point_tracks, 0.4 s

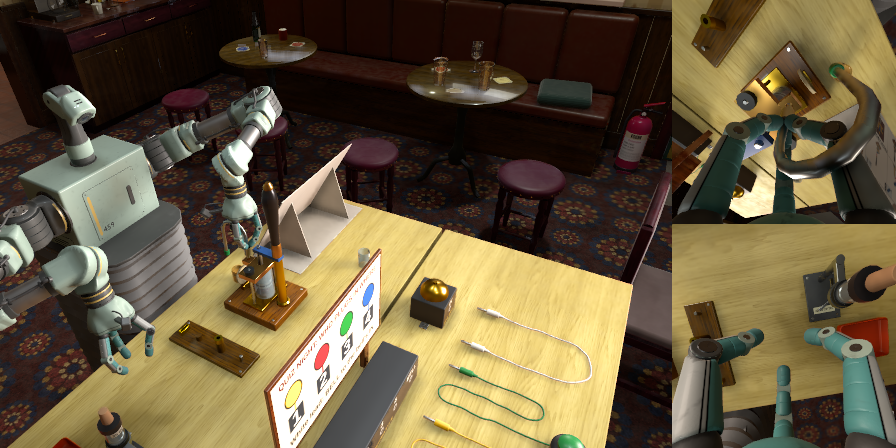R -447 293 1106, 28 88 38, -92 36 -16, 53, tips 0 -34 146, 30 17 147, -30 17 146. L -253 54 1417, 9 88 46, -74 -25 63, 4, tips 0 10 146, 8 -5 146, -10 -5 146. Base. Camera 1085, -3 -81 -59
0: (106.8, 311.7, 1.061)
1: (147.7, 349.7, 1.112)
2: (114.9, 363.1, 1.100)
3: (0.000, -0.034, 0.146)
4: (0.030, 0.017, 0.147)
5: (-0.030, 0.017, 0.146)
10: (237.4, 203.7, 1.362)
11: (242.3, 241.0, 1.425)
12: (247.7, 243.3, 1.409)
13: (0.000, 0.010, 0.146)
14: (0.008, -0.005, 0.146)
15: (-0.010, -0.005, 0.146)
base: (0.000, 0.000, 0.000)

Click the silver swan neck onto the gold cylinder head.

0: (106.9, 311.7, 1.061)
1: (147.8, 349.7, 1.112)
2: (114.8, 363.2, 1.100)
10: (236.6, 208.8, 1.370)
11: (242.4, 245.3, 1.435)
12: (248.2, 248.1, 1.416)
13: (0.000, -0.006, 0.137)
14: (-0.012, 0.007, 0.132)
15: (0.015, 0.007, 0.128)
